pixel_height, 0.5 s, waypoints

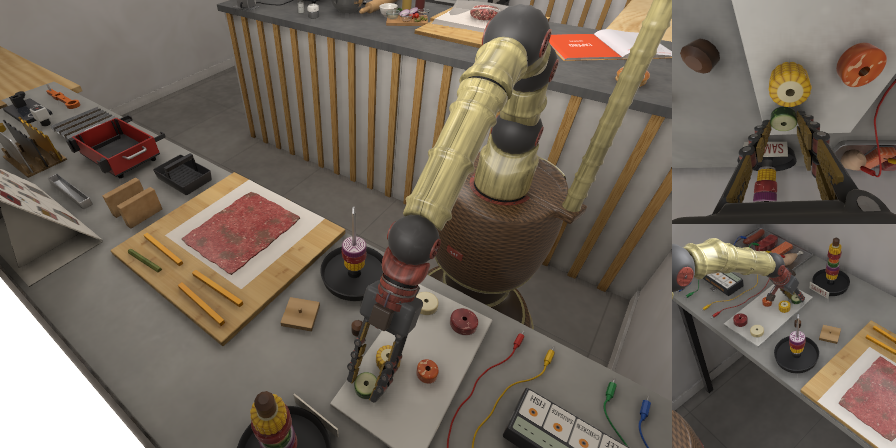R 30 718 358, -29 86 -42, 83 0 -56, 42. Base. Camera 759, -3 68 73, 100 4 0

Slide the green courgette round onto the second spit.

R366350106500502500497 B500500500
